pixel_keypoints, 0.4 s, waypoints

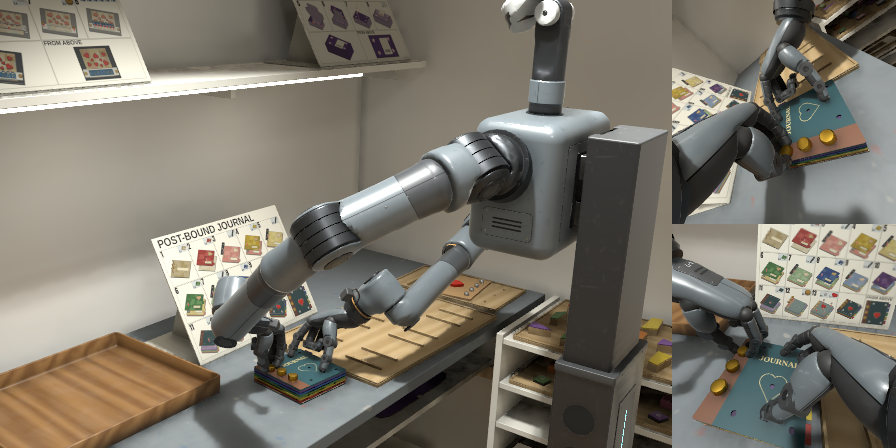R -58 290 1762, -39 91 -13, -66 -18 73, 55, tips 19 -3 123, 28 93 125, 6 44 74, -13 41 65. L -139 297 1721, -1 95 32, -42 29 -86, 9, tips 13 -37 122, 25 -64 123, 6 -62 122, -13 -41 63. Base. Camera 806, 3 -96 -27

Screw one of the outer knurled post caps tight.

R493627502482711504463696501t498502500i500500500m500500500r500500500 L431635502430717504437712496t507477490i499512496m500506497r500499496 B500500500
